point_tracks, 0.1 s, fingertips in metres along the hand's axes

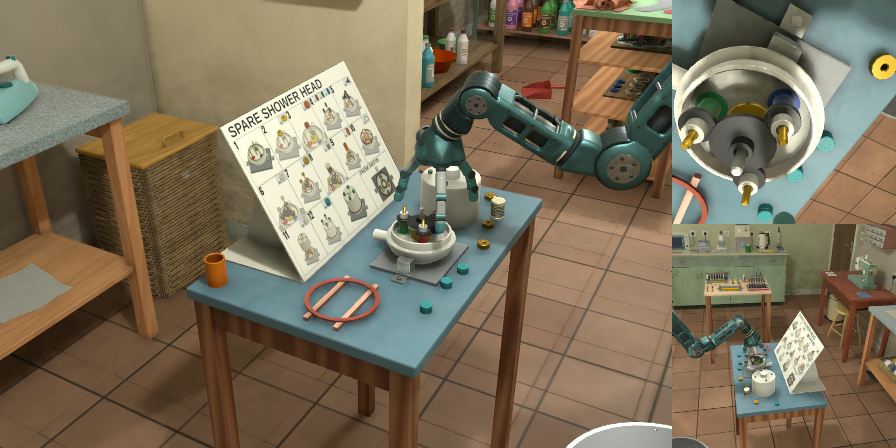R 195 -37 1423, 2 88 48, 84 25 -49, 148, tips 0 -84 153, 72 42 153, -72 42 153. Base. Camera 766, -2 -88 -48
0: (439.2, 145.8, 1.365)
1: (398.1, 193.7, 1.464)
2: (477.0, 214.3, 1.382)
3 thumb: (0.000, -0.084, 0.153)
4 index: (0.072, 0.042, 0.153)
5 middle: (-0.072, 0.042, 0.153)
base: (0.000, 0.000, 0.000)

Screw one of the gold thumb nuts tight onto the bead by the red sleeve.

0: (439.5, 145.3, 1.365)
1: (398.9, 193.3, 1.463)
2: (476.5, 213.7, 1.382)
3 thumb: (0.000, -0.078, 0.153)
4 index: (0.070, 0.040, 0.152)
5 middle: (-0.069, 0.040, 0.152)
